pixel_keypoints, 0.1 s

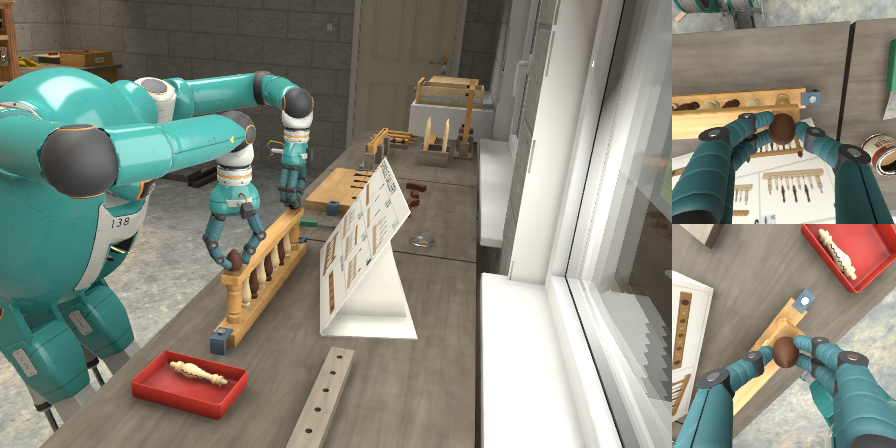R -187 62 1058, -6 94 34, -88 12 -47, 21, tips 0 -19 145, 12 18 146, -12 19 146. L -102 -61 1408, -5 93 35, 34 -31 89, 21, tips 0 19 145, 12 -19 146, -12 -18 146. Base. Camera 594, 6 -94 -35

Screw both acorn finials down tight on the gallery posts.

R398456499405548490391547508t500515494i500487496m500488496 L459391499462461492454463506t500489496i500509497m500508497 B500500500
